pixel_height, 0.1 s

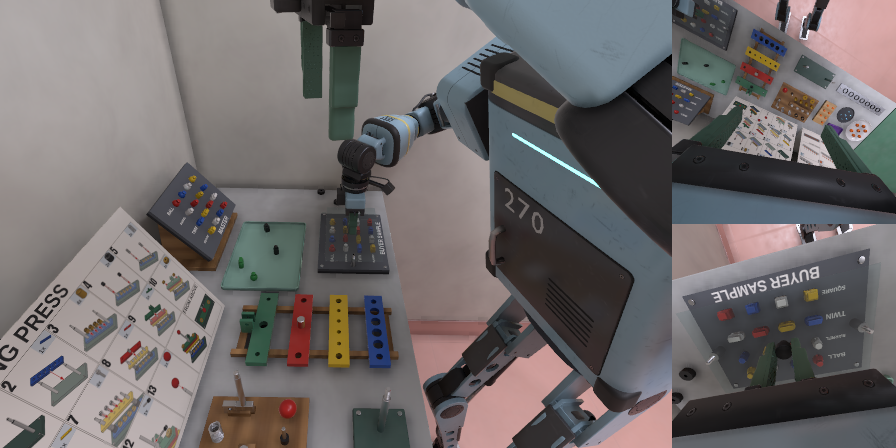R 58 576 794, 0 100 0, 1 0 -100, 21. L -8 109 353, 0 100 0, 25 0 -97, 110. Base. Camera 632, 1 58 81, 100 -2 0

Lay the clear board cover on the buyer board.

R351226056500500500511 L324102523 B500500500
